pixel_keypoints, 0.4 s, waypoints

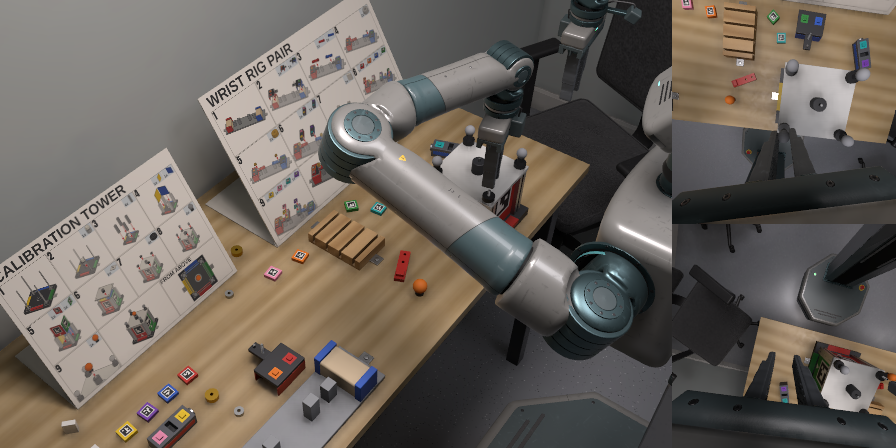R 490 -282 1685, 2 70 71, -53 61 -59, 32. L 303 -92 1575, 3 70 71, 40 -66 63, 20. Base. Camera 1275, -3 -70 -71

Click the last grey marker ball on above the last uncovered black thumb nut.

R742224500 L662362503655428499653438507 B500500500
